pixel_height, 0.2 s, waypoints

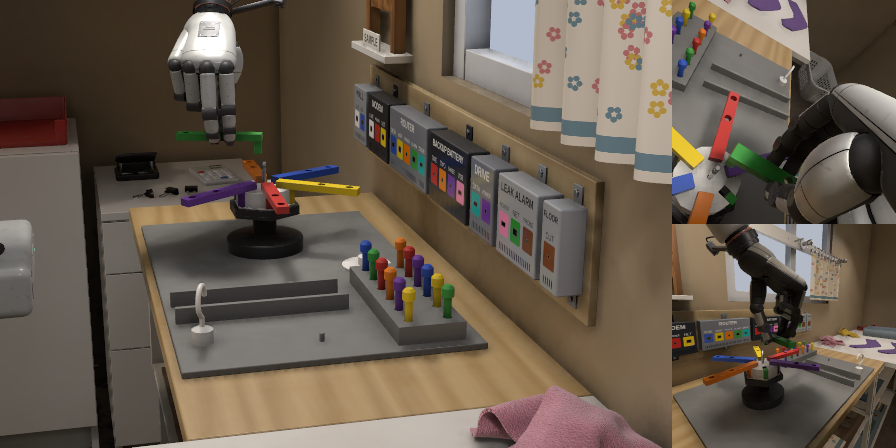R -187 369 1815, 1 100 0, -4 0 -100, 14, tips 21 49 176, 34 84 178, 9 84 178, -14 60 80, -31 59 72. Base. Camera 583, 0 28 96, 100 0 0

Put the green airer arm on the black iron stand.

R217133205501517501486t503529489i497486495m499486494r500500500l501500501
